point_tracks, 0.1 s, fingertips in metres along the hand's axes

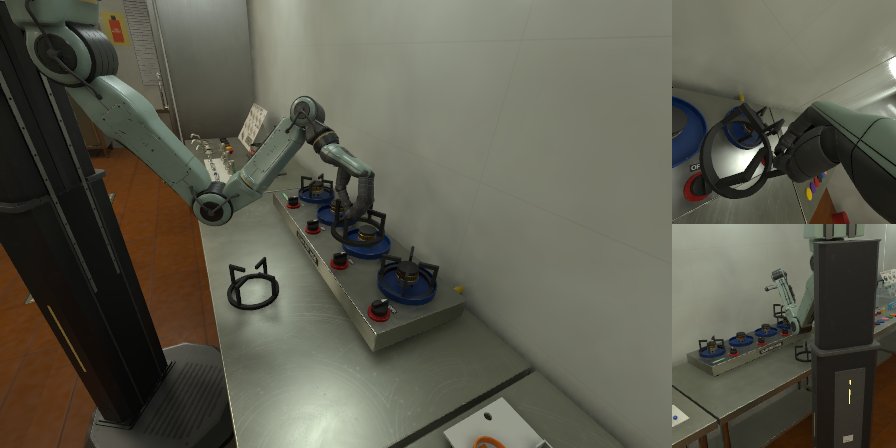R 42 -31 746, -4 98 19, 92 11 -38, 1, tips 21 46 148, 27 67 150, 7 65 150, -16 58 144. Base. Camera 603, 4 -87 -48
0: (354.8, 161.1, 0.724)
1: (348.2, 210.0, 0.750)
2: (356.1, 210.8, 0.742)
3 thumb: (0.021, 0.046, 0.148)
4 index: (0.027, 0.067, 0.150)
5 middle: (0.007, 0.065, 0.150)
6 ring: (-0.016, 0.058, 0.144)
base: (0.000, 0.000, 0.000)

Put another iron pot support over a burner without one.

0: (359.0, 154.3, 0.751)
1: (353.8, 201.7, 0.778)
2: (361.3, 202.2, 0.772)
3 thumb: (0.025, 0.088, 0.125)
4 index: (0.026, 0.036, 0.135)
5 middle: (0.007, 0.051, 0.142)
6 ring: (-0.016, 0.059, 0.145)
